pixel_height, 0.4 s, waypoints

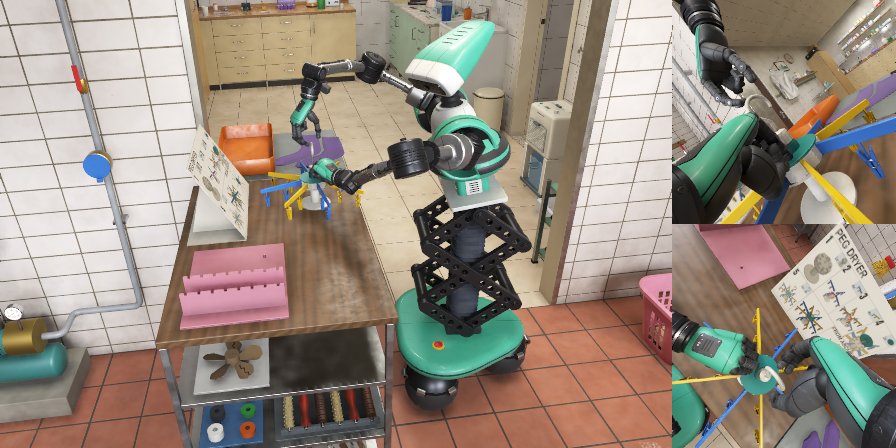R -106 658 1754, 31 94 16, -83 35 -43, 34, tips 15 23 124, 23 71 125, 7 71 126, -10 40 66, -21 39 59. L -85 792 1730, -44 69 57, 42 72 -55, 0, tips 21 -44 80, 17 -46 124, 6 -44 74, -10 -40 66, -22 -39 60. Base. Camera 907, -2 49 87, 100 4 0

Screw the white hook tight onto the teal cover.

R311136256500388499496t500503499i500499500m500498500r500500499l500500500 L319178109499501499500t500500500i501508497m500501500r500500500l500500500 B500500499
